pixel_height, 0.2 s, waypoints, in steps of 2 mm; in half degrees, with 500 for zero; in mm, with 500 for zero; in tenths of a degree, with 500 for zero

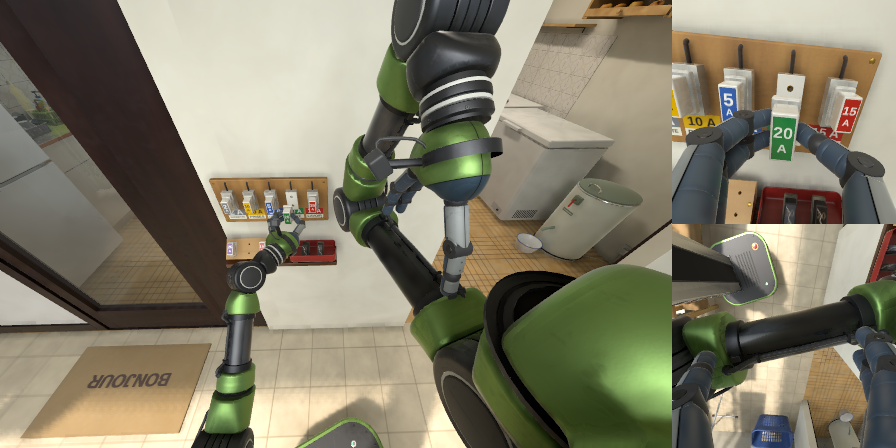R 111 218 212, -2 100 1, -23 -1 97, 126, tips 0 -75 146, 12 74 147, -12 74 147. L -151 453 537, -4 2 100, 100 0 4, 16, tips 0 16 144, 12 -16 146, -12 -16 146. Base. Camera 1530, 0 67 74, 100 0 0

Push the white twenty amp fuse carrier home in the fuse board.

R416237656 L289210541503497500485t500474487i500522490m500522490 B500500500
